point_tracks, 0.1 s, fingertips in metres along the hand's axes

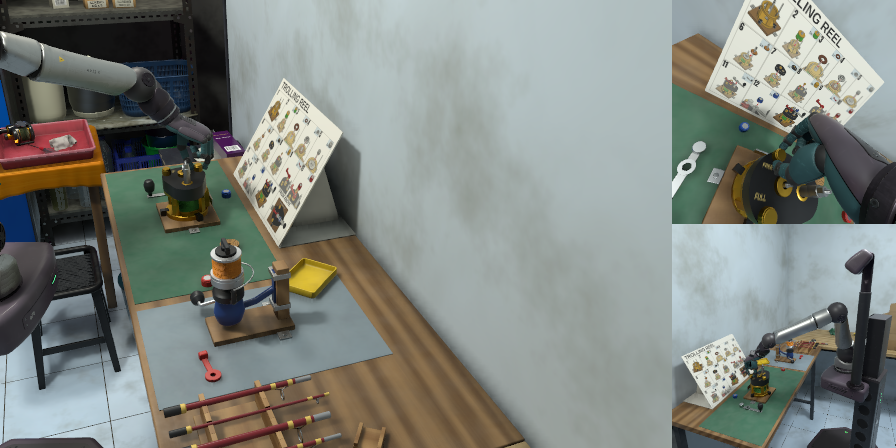R -334 -144 1634, -2 88 48, 98 -8 19, 7, tips 15 31 124, 15 63 126, 6 43 74, -10 40 66, -21 39 60. Base. Camera 794, 3 -88 -48
0: (192.9, 116.1, 1.577)
1: (191.1, 163.9, 1.632)
2: (202.6, 163.2, 1.637)
3 thumb: (0.015, 0.031, 0.124)
4 index: (0.015, 0.063, 0.126)
5 middle: (0.006, 0.043, 0.074)
6 ring: (-0.010, 0.040, 0.066)
7 little: (-0.021, 0.039, 0.060)
base: (0.000, 0.000, 0.000)

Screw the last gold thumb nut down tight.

0: (193.2, 116.3, 1.578)
1: (192.8, 163.9, 1.634)
2: (201.2, 163.4, 1.637)
3 thumb: (0.017, 0.044, 0.121)
4 index: (0.018, 0.047, 0.121)
5 middle: (0.006, 0.043, 0.071)
6 ring: (-0.010, 0.040, 0.063)
7 little: (-0.020, 0.039, 0.058)
